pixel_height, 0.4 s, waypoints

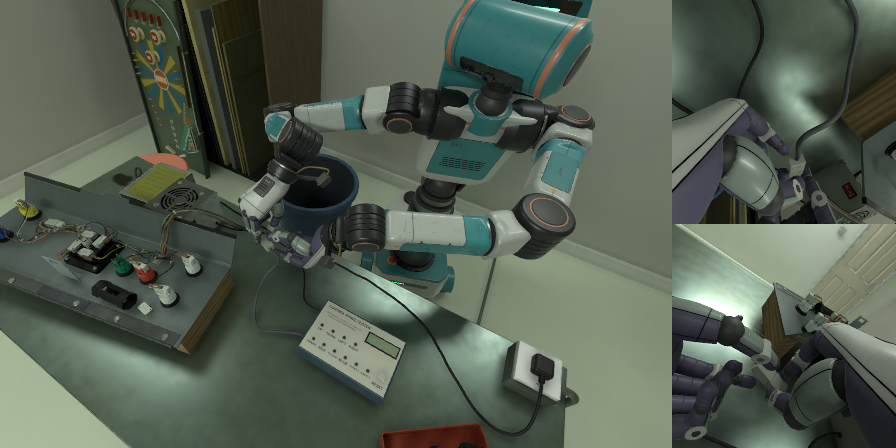R -128 528 428, -7 99 -14, -70 -15 -70, 0, tips 19 38 121, 16 63 122, 7 32 70, -8 29 64, -17 31 57. L -102 529 405, -95 6 32, -7 -100 0, 11, tips 15 -26 122, 15 -69 123, 6 -36 87, -9 -32 78, -18 -32 70. Camera 601, 4 75 67, 100 -6 0

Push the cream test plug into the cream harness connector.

R263235073500500500501t501538476i511451469m500500500r499500498l501499501 L284244079500500500501t500500500i500499500m500500500r500500500l500500499
